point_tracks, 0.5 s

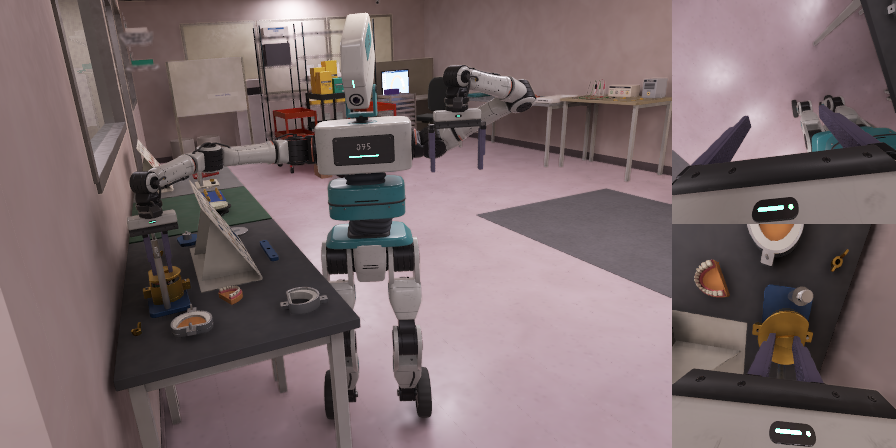R -505 131 1410, 7 94 32, -92 19 -34, 32. L 361 -173 1454, 7 95 32, -100 5 8, 128. Base. Camera 1498, -7 -95 -32
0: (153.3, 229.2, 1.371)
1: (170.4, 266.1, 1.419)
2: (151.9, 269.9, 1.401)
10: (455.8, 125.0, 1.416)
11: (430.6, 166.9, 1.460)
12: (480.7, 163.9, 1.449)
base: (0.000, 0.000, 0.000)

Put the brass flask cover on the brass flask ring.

0: (153.3, 230.3, 1.372)
1: (168.3, 267.6, 1.418)
2: (153.9, 270.6, 1.404)
10: (456.0, 125.0, 1.416)
11: (430.8, 166.9, 1.460)
12: (480.8, 163.9, 1.449)
